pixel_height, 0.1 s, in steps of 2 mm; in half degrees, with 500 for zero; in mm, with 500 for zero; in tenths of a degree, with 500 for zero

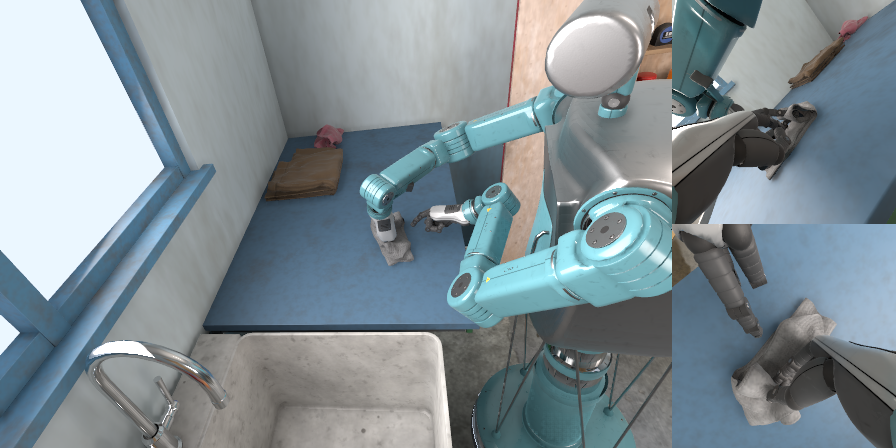R 22 742 923, -2 55 84, 1 84 -55, 4, tips 17 32 126, 21 51 126, 8 51 124. L 147 744 852, -32 94 13, 87 34 -36, 0, tips 33 -78 95, 29 -110 121, 5 -40 64. Base. Camera 1634, -11 61 79, 99 17 0

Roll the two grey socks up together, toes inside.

R385226443500498500496t504545476i497473484m497488494 L433235445t500499500i500499501m500501501 B500500500
